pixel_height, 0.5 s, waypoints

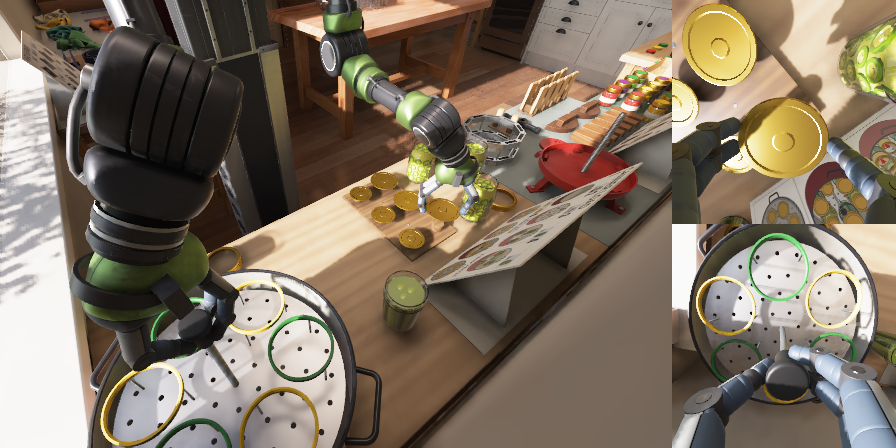R -153 319 139, 0 100 0, 62 0 79, 10, tips 0 -15 144, 12 13 146, -12 13 146. L 263 548 563, -1 100 0, 98 1 -20, 81, tips 0 49 146, 12 -49 147, -12 -49 147. Base. Camera 641, -1 73 68, 100 2 0

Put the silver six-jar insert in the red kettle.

R225366214500500500490t500525487i500477488m500480490 L441202172500517500497t500498500i500501500m500501500 B499500500
